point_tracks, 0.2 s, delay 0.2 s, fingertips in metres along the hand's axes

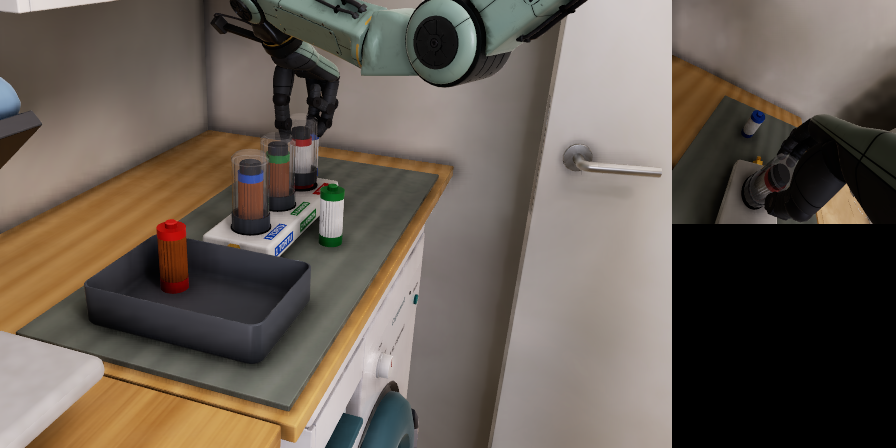R -59 -166 1161, -4 91 41, 64 -29 72, 51, tips 19 18 149, 30 89 150, 8 88 150, -13 52 67. Camera 474, 4 -91 -41
0: (302.6, 56.8, 1.112)
1: (286.8, 131.1, 1.135)
2: (314.7, 123.4, 1.186)
3 thumb: (0.019, 0.018, 0.149)
4 index: (0.030, 0.089, 0.150)
5 middle: (0.008, 0.088, 0.150)
6 ring: (-0.013, 0.052, 0.067)

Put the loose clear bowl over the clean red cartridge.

0: (300.9, 57.4, 1.112)
1: (290.3, 133.9, 1.125)
2: (307.9, 122.1, 1.197)
3 thumb: (0.019, 0.013, 0.149)
4 index: (0.030, 0.097, 0.150)
5 middle: (0.008, 0.096, 0.150)
6 ring: (-0.013, 0.051, 0.070)
